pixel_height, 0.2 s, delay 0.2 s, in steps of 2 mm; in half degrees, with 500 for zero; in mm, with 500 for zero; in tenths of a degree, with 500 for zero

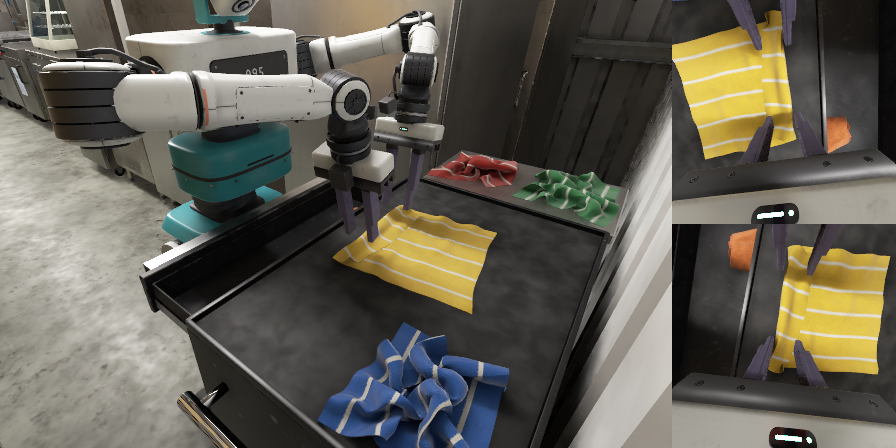R 48 375 583, 14 98 16, 82 -3 -58, 38. L 131 376 699, -10 98 -18, -82 3 58, 40. Base. Camera 1382, 0 53 85, 100 0 0

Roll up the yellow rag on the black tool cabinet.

R356236494500500500499 L391206493500500500497
